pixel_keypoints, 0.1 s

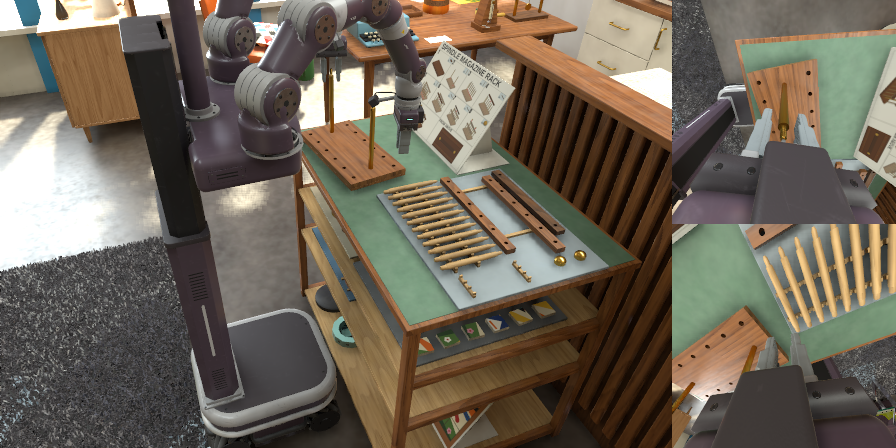R 186 -216 1488, -1 79 61, 9 61 -79, 21. L -16 -467 1694, 0 78 62, 99 -7 8, 34. Base. Camera 908, -1 -79 -62

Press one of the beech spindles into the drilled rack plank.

R573349514567401513571412514 L496203482504260484487263480 B500500500
